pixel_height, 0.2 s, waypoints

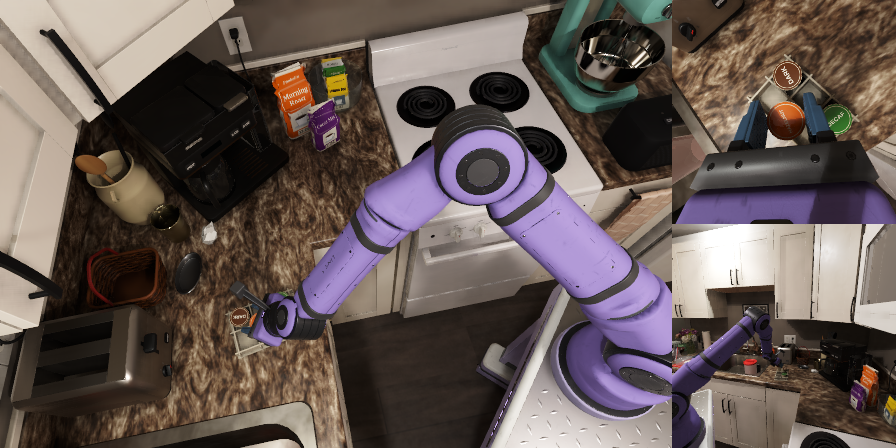R -247 852 266, -65 73 22, 31 -1 95, 46. Camera 950, -7 86 51, 100 8 0

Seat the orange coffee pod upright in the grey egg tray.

R258321086500500500495
